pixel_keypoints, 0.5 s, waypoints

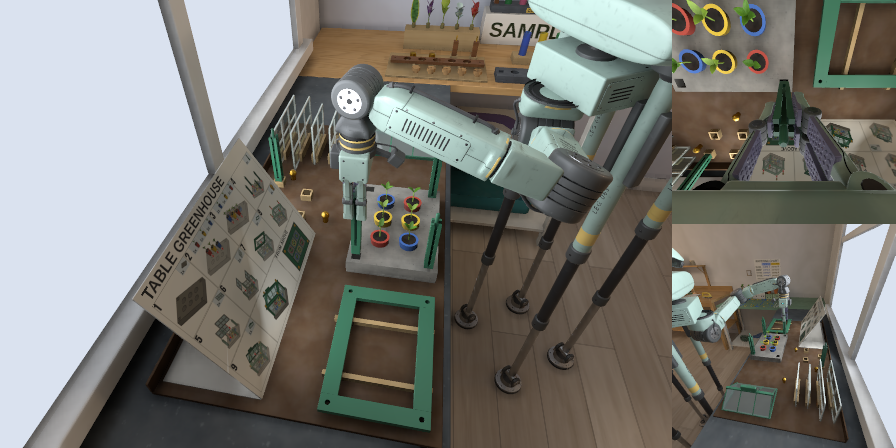R 41 -34 842, 2 72 69, -19 68 -71, 19. Base. Camera 750, -2 -72 -69

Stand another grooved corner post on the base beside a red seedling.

R520414520520481510519490526 B500500500
